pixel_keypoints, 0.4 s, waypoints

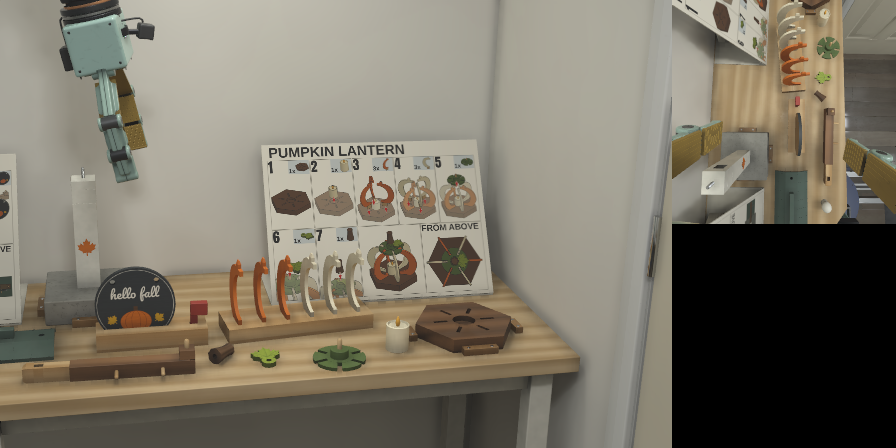R -326 -96 1669, 19 92 34, 10 33 -94, 176. Camera 728, 2 -95 -31

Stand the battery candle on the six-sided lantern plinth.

R368337517396414515394464516
